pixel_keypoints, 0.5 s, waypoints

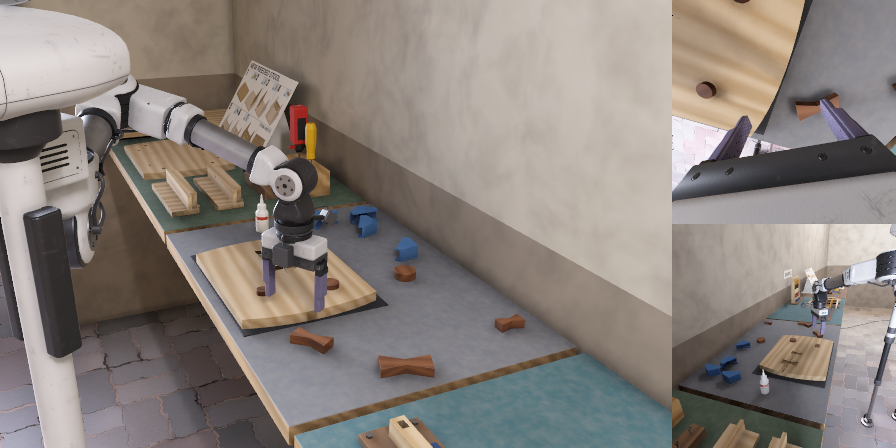R -75 131 1307, -2 92 38, 86 21 -47, 97. Base. Camera 1535, 2 -93 -38

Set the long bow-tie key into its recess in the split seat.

R476537465448618466504643466 B500500500
